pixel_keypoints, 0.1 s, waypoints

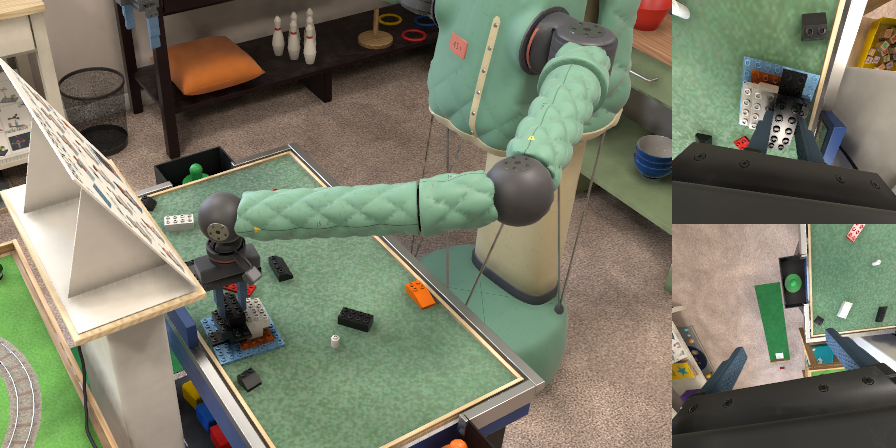R -428 -423 1899, 0 79 61, 60 49 -63, 110. L -195 154 1605, 0 79 61, -91 25 -33, 30. Base. Camera 1198, 1 -79 -61

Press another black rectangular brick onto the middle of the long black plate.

R299141500294197500321228500 L391546500390623503400618497 B500500500
